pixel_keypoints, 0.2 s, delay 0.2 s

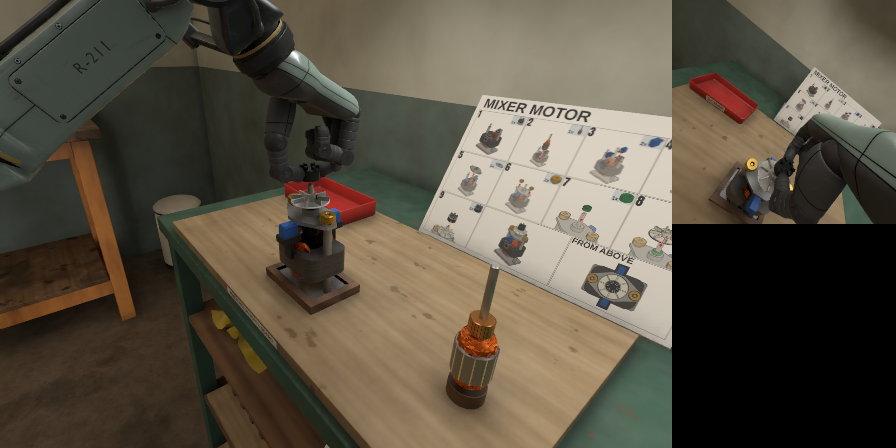R -32 -58 498, -2 90 43, 79 -25 56, 10, tips 22 35 128, 24 75 131, 8 52 79, -13 50 70. Camera 350, 2 -90 -43

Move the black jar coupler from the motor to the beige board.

R473292483469438491481434481t500506498i501492497m500501498r500501497
